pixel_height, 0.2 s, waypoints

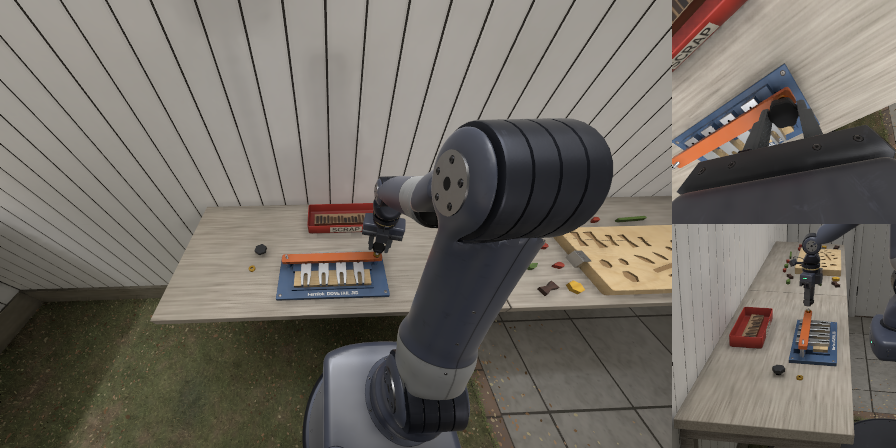R 133 566 408, 1 100 0, 97 0 -23, 38. Base. Camera 673, 0 75 66, 100 0 0

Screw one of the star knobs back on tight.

R378246106500499500462 B500500500
